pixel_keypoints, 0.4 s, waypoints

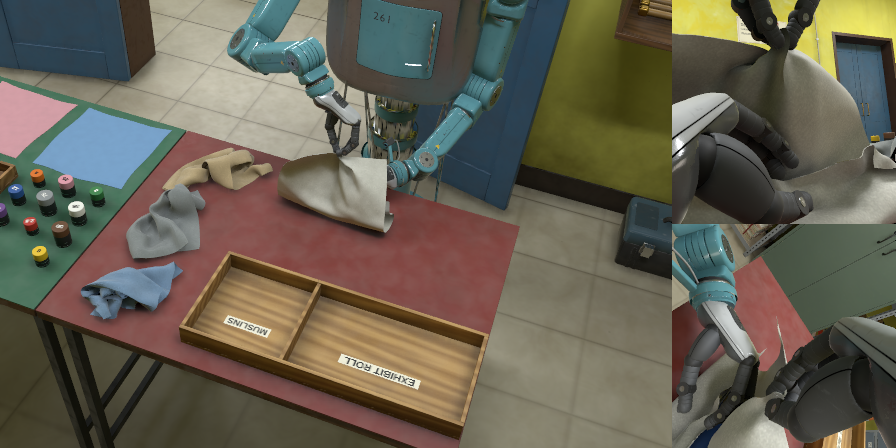R 6 -170 1711, -15 85 51, 93 30 -21, 0, tips 15 43 122, 21 57 125, 4 52 122. L 6 -79 1799, -89 39 22, 23 -4 97, 23, tips 15 -28 124, 21 -66 125, 4 -66 125. Base. Camera 2025, 6 -71 -70

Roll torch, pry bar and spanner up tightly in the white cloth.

R512311510499383506508387506t503513494i499489496m500500500 L547419500503449498499449502t500499499i500500500m500500499 B500500500
